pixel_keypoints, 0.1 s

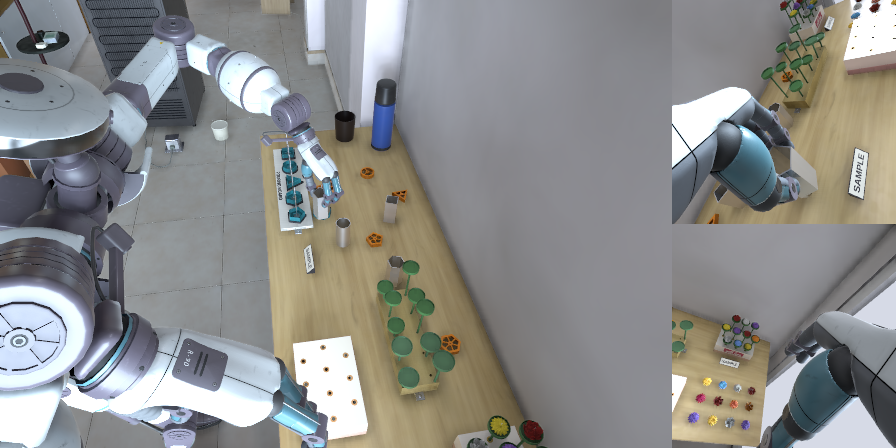R -96 207 472, -1 69 72, 99 9 -8, 119, tips 21 -14 152, 30 130 154, 6 130 155. L -44 -82 1291, 1 69 72, -76 -46 45, 31, tips 22 -32 153, 34 -84 155, 8 -83 155. Base. Camera 1931, 0 -69 -72

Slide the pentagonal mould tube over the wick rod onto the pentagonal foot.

R390711500347776500473801499t500500500i500500500 L471386513470431510477440513t502474492i498513497m500514495 B500500500
